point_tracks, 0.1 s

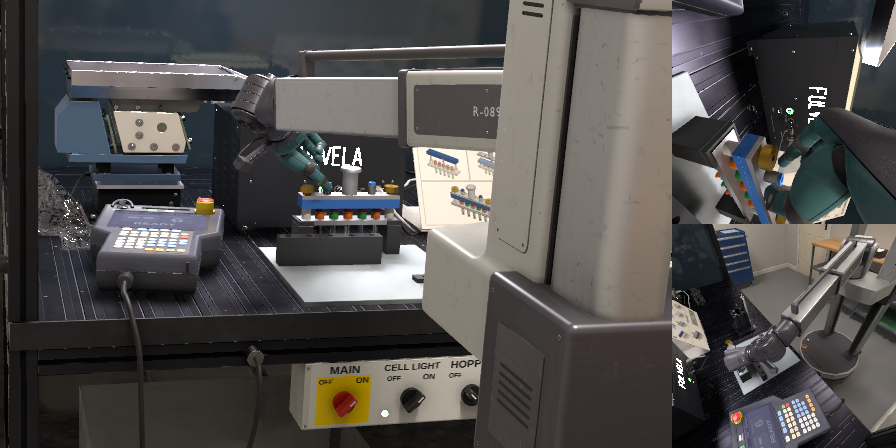R -24 -70 1897, 68 65 35, -27 -22 94, 9, tips 15 28 122, 15 67 123, 6 37 86, -9 31 78, -18 32 70. Base. Camera 509, 6 -97 -23
0: (271.5, 133.5, 1.855)
1: (323.2, 183.1, 1.883)
2: (318.7, 179.9, 1.911)
3: (0.015, 0.028, 0.122)
4: (0.015, 0.067, 0.123)
5: (0.006, 0.037, 0.086)
6: (-0.009, 0.031, 0.078)
7: (-0.018, 0.032, 0.070)
base: (0.000, 0.000, 0.000)

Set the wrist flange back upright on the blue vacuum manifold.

0: (272.5, 122.7, 1.851)
1: (324.3, 172.6, 1.879)
2: (319.7, 169.5, 1.907)
3: (0.015, 0.027, 0.122)
4: (0.014, 0.067, 0.122)
7: (-0.018, 0.032, 0.071)
